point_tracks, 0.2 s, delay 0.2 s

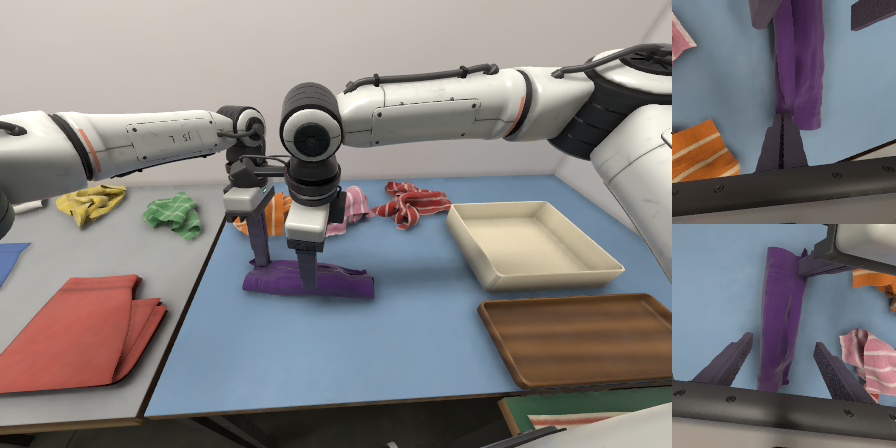R -39 63 448, -5 65 76, 11 -75 65, 92. L -155 72 513, -1 88 48, -4 48 -88, 3. Base. Head -15 42. Camera 426, 0 -74 -67
0: (312.7, 213.0, 0.357)
1: (308.2, 285.0, 0.412)
2: (318.6, 233.3, 0.484)
10: (253.0, 205.0, 0.455)
11: (260.0, 260.2, 0.503)
12: (263.2, 253.7, 0.522)
base: (0.000, 0.000, 0.000)
head: (-0.263, 0.732)

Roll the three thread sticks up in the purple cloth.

0: (301.7, 218.0, 0.354)
1: (298.9, 289.4, 0.410)
2: (310.8, 236.7, 0.482)
10: (253.0, 205.1, 0.455)
11: (259.9, 260.3, 0.502)
12: (263.3, 253.6, 0.523)
head: (-0.264, 0.732)
